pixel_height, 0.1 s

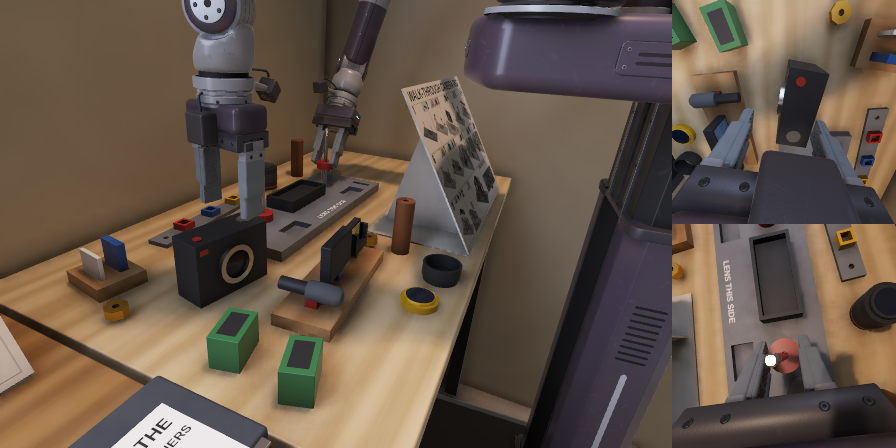R -13 248 928, -23 85 -48, -90 1 45, 34. L -127 195 511, 0 100 -1, -79 0 62, 70. Base. Camera 331, 2 40 92, 100 -5 0

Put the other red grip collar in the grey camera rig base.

R324173051501500500466 L223190140501499500500 B500500500
